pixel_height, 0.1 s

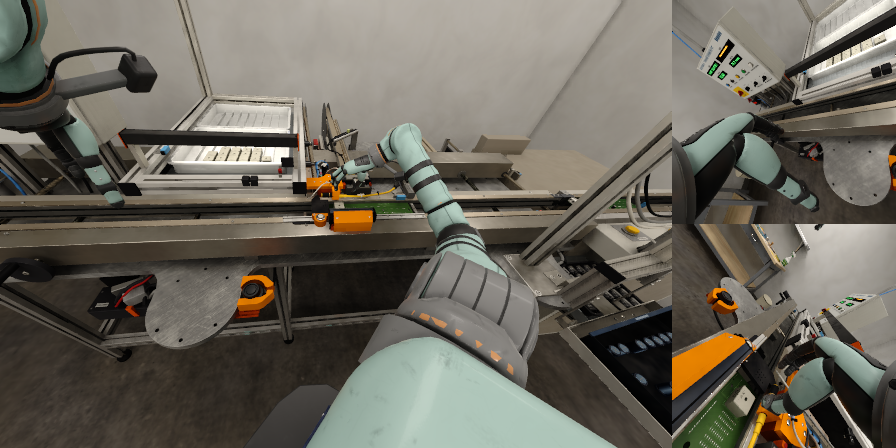R 58 385 554, -23 96 14, -96 -20 -17, 39, tips 13 13 104, 17 65 106, 3 65 105. L -278 179 233, 0 100 0, 79 0 -61, 81, tips 13 10 103, 18 -89 104, 3 -90 105. Camera 586, 6 70 72, 100 -8 0

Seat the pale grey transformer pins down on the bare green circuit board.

R347180229500500500501t500500500i500501500m500500500 L098182408500500500500
